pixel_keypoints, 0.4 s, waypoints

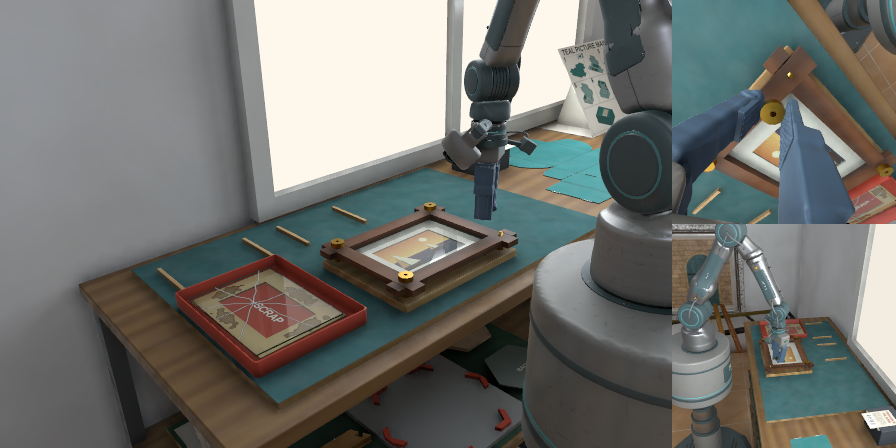R 283 -22 1136, 3 94 34, -41 32 -86, 23. Base. Camera 557, -6 -91 -40

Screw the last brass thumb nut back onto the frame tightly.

R648400492647488488644496493 B500500500
